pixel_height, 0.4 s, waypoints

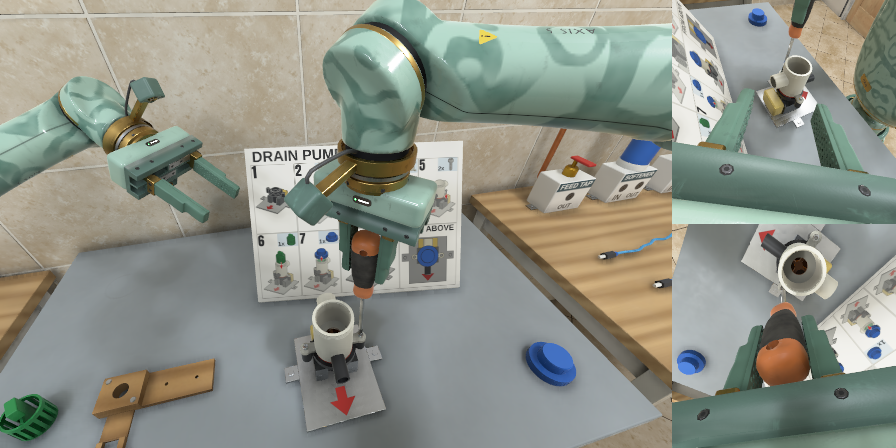R 36 254 238, 0 100 0, -86 0 50, 33. L -169 226 335, 82 47 -34, -39 0 -92, 54. Base. Head 8 39. Camera 487, 0 63 78, 100 0 0

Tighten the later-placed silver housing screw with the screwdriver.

R365268229500433500490 L215199262499500500500 B500500499
